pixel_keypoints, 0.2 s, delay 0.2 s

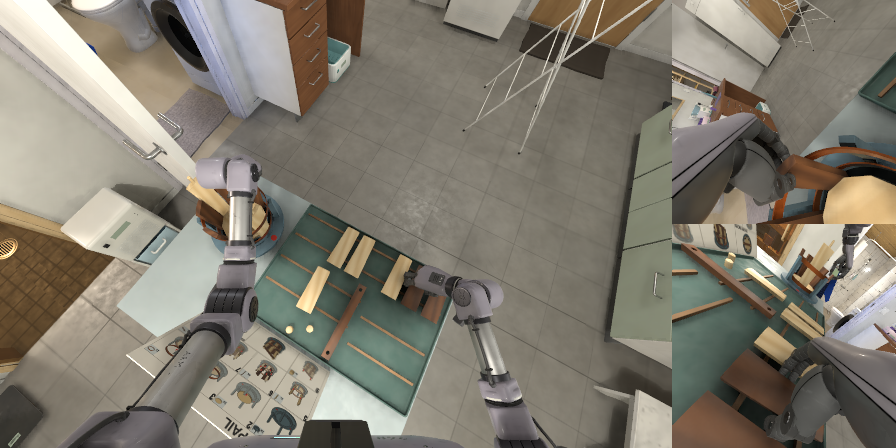R 275 213 808, 0 36 93, -87 -46 17, 53, tips 15 13 124, 24 81 126, 5 81 125, -11 40 66, -27 38 60. L -284 -137 797, -31 28 91, -50 76 -41, 9, tips 14 -35 123, 22 -59 125, 5 -59 125, -12 -43 56, -28 -40 51. Base. Head 0 69. Camera 856, 0 -36 -93

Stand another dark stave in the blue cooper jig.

R593586502589600502571585501t500505500i500495500m500494500r500500500l500500500 L414410499410443497418430502t500501500i500498500m500499500r500500500l500500500 B500500500
